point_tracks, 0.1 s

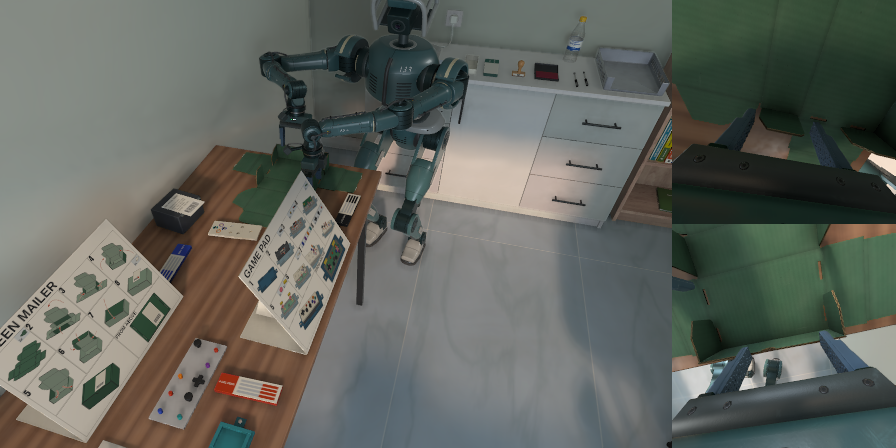R -150 -297 1750, -5 84 54, -96 -19 22, 95. L -76 -146 1635, 2 74 68, 30 -65 70, 77. Base. Camera 1048, -1 -73 -68
0: (295.1, 112.9, 1.685)
1: (309.5, 146.2, 1.738)
2: (280.8, 141.5, 1.762)
10: (311.7, 152.9, 1.554)
11: (317.9, 173.6, 1.669)
12: (308.9, 189.8, 1.602)
base: (0.000, 0.000, 0.000)

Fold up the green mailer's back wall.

0: (295.9, 117.8, 1.695)
1: (309.8, 150.7, 1.749)
2: (281.3, 145.5, 1.773)
10: (311.7, 151.8, 1.560)
11: (317.8, 172.7, 1.673)
12: (309.1, 188.1, 1.610)
